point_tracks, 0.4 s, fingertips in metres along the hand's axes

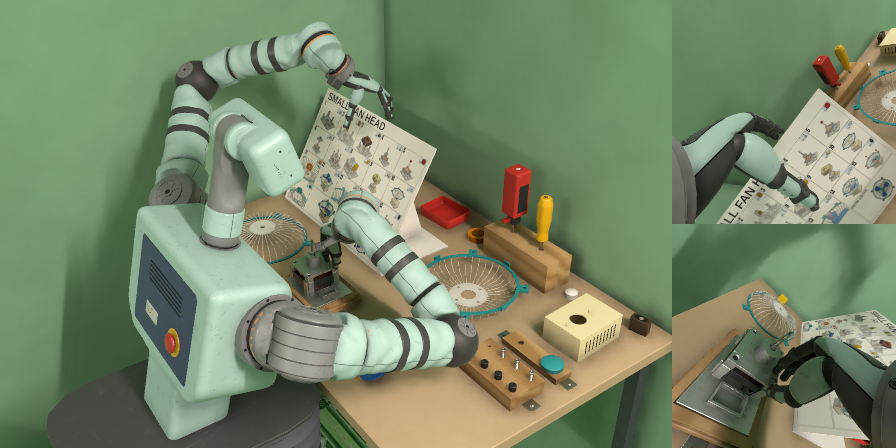R -7 75 1601, 2 80 60, -38 -55 75, 14, tips 13 25 104, 20 52 106, 5 52 105. L 68 -223 1637, 5 84 54, -92 25 -30, 81, tips 13 10 103, 18 -89 104, 3 -90 105. Base. Camera 1006, -5 -84 -54
0: (330.5, 212.1, 1.530)
1: (335.0, 263.9, 1.588)
2: (328.6, 254.2, 1.614)
3 thumb: (0.013, 0.025, 0.104)
4 index: (0.020, 0.052, 0.106)
5 middle: (0.005, 0.052, 0.105)
10: (365.4, 64.0, 1.572)
11: (345.5, 123.0, 1.621)
12: (388.6, 113.0, 1.652)
13 thumb: (0.013, 0.010, 0.103)
14 index: (0.018, -0.089, 0.104)
15 middle: (0.003, -0.090, 0.105)
base: (0.000, 0.000, 0.000)

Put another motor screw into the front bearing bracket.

0: (330.8, 208.0, 1.523)
1: (335.2, 260.1, 1.582)
2: (328.9, 250.6, 1.607)
3 thumb: (0.013, 0.026, 0.104)
4 index: (0.020, 0.053, 0.106)
5 middle: (0.005, 0.053, 0.106)
10: (365.4, 64.0, 1.572)
11: (345.5, 122.9, 1.621)
12: (388.6, 113.0, 1.652)
